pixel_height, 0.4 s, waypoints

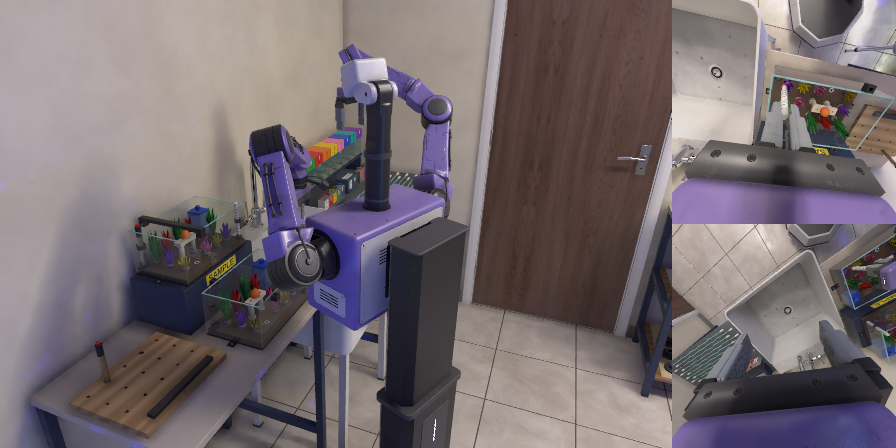R 48 391 1681, 0 100 0, -72 0 -70, 94. L -127 656 1465, 0 100 -1, -39 -1 -92, 11. Base. Camera 929, 0 41 91, 100 1 0

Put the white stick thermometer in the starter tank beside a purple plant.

R350123538 L301234221501500499497 B500500500
